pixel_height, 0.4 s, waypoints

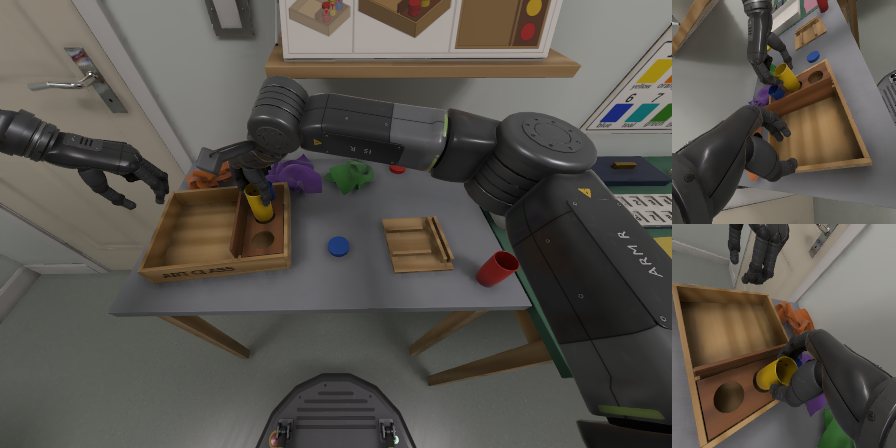R -166 347 350, -2 100 -2, -76 -1 65, 36, tips 15 19 124, 24 70 125, 6 71 125, -10 42 56, -22 42 51. L -371 328 316, 0 100 0, -91 0 -42, 35, tips 15 -22 124, 24 -71 125, 6 -72 125, -10 -40 66, -22 -39 59. Base. Head 0 42. Camera 469, 0 79 62, 100 0 0

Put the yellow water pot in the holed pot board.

R256195116500500500486t501515498i499493499m500493498r500500500l501499501 L143199141500500500501t500501500r500500500l500500500 B500500500
